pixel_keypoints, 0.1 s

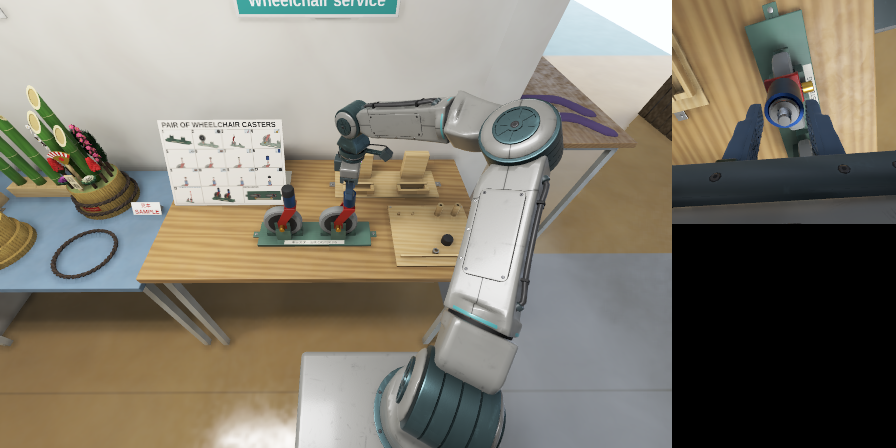R 42 -98 841, 0 63 78, -17 77 -62, 38. Base. Head 0 51. Camera 798, 0 -63 -78

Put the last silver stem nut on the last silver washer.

R515393488515434490512455489 B500500500
